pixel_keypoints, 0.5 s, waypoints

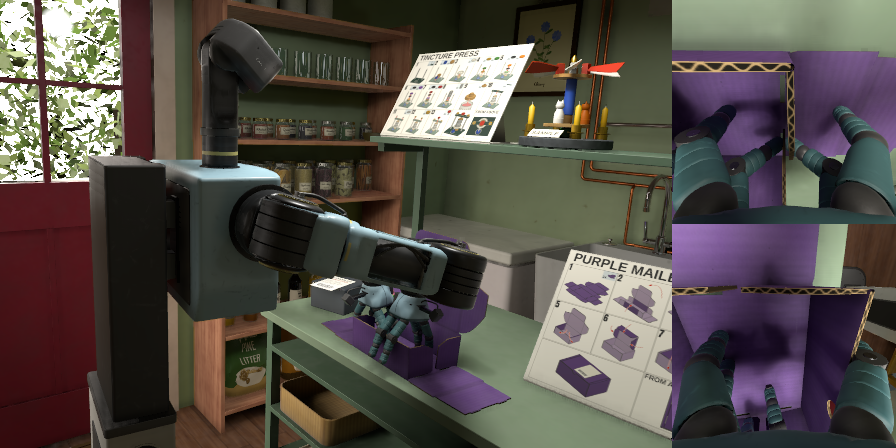R 144 282 1188, -17 98 10, -82 -9 -56, 112, tips 18 -66 131, 19 66 131, -19 66 131, -19 -66 131. L 102 265 1320, 8 96 26, -54 -18 82, 101, tips 18 59 132, 19 -58 131, -19 -6 126, -19 7 127. Base. Camera 518, 4 -98 -18

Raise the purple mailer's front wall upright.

R575619502586696501541701501t500501500i500497501m500497501 L538598502525653505557681500t500500500i500498500m500512494r500488494 B500500500
